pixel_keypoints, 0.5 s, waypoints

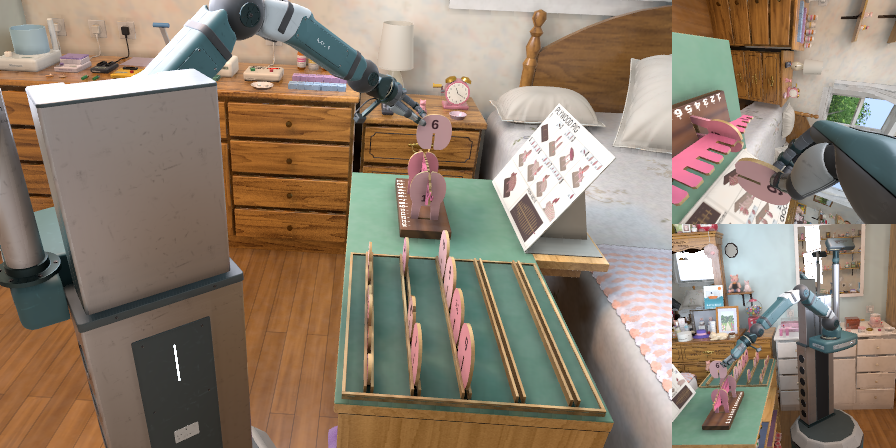R 219 -266 1401, 77 58 27, 8 -50 86, 1, tips 15 39 124, 21 55 125, 4 55 125. Base. Camera 706, 3 -87 -49

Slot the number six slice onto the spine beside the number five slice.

R544310530578355534577353529t501515494i500490496m501496498 B500500500
